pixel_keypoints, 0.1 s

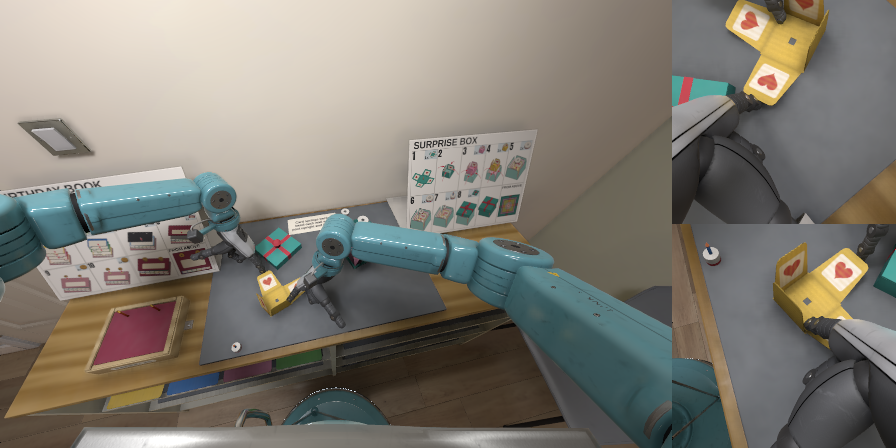R -42 215 528, 21 96 20, -71 1 71, 96, tips 17 -31 114, 28 143 98, 5 41 64. L -289 111 592, -62 66 43, -76 -36 -54, 96, tips 17 30 115, 23 -142 99, 5 -40 64. Base. Head 0 50. Camera 594, 0 -64 -77

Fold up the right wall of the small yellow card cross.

R470566505498646507468627498t500499500i497501498m500500500 L411518472368553478411570471t500501499i504497496m500500500 B500500500
